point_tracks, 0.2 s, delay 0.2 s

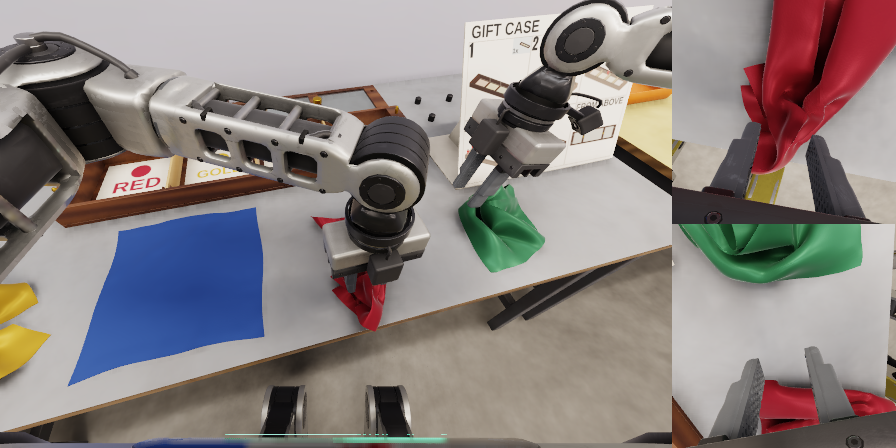R 212 -54 421, -17 64 75, 26 76 -59, 34. L 44 80 383, 0 61 79, 97 -21 15, 38. Base. Head 0 52. Camera 411, 0 -61 -79
0: (520.5, 118.7, 0.331)
1: (459.1, 178.0, 0.437)
2: (478.0, 201.3, 0.405)
10: (375.2, 228.6, 0.288)
11: (384.4, 273.3, 0.387)
12: (346.4, 282.8, 0.378)
base: (0.000, 0.000, 0.000)
head: (0.000, 0.909)

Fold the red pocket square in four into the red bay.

10: (363.8, 206.5, 0.268)
11: (375.7, 257.7, 0.369)
12: (335.3, 271.2, 0.356)
head: (0.003, 0.908)
